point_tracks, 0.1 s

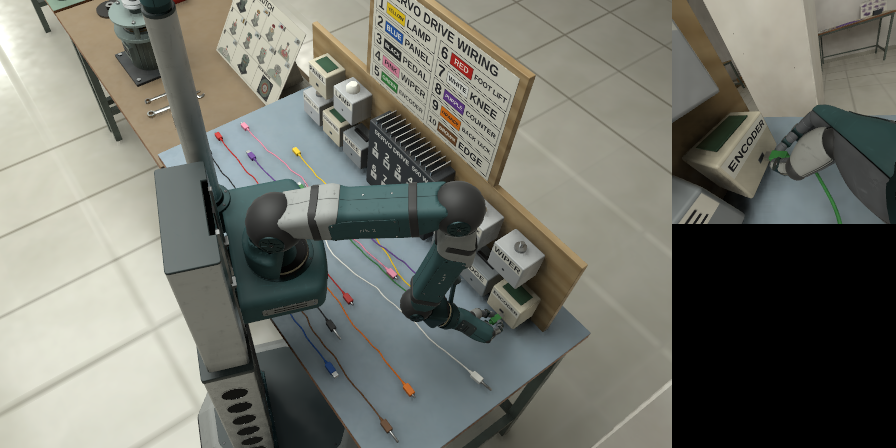R 388 233 1451, 64 -9 76, 58 71 -40, 4, tips 13 33 124, 16 59 125, 7 45 63. Base. Camera 2158, 0 -59 -80
0: (471.1, 329.4, 1.359)
1: (490.6, 314.4, 1.456)
2: (497.2, 321.9, 1.446)
3: (0.013, 0.033, 0.124)
4: (0.016, 0.059, 0.125)
5: (0.007, 0.045, 0.063)
base: (0.000, 0.000, 0.000)

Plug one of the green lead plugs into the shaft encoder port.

0: (471.6, 329.2, 1.360)
1: (491.7, 314.9, 1.455)
2: (497.3, 321.2, 1.447)
3: (0.016, 0.047, 0.120)
4: (0.018, 0.047, 0.121)
5: (0.007, 0.045, 0.064)
